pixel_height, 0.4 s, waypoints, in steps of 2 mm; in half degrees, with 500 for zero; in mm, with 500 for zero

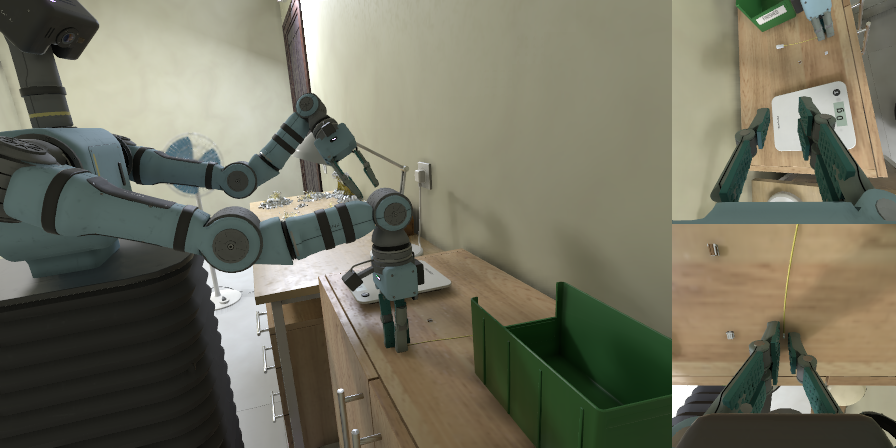R 68 378 596, 1 100 0, 22 0 -98, 9. L 47 151 864, 45 76 -47, -88 46 -11, 32. Camera 1195, -3 26 96, 99 11 0

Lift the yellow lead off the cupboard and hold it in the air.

R398341406499500501495 L364184522500500500500
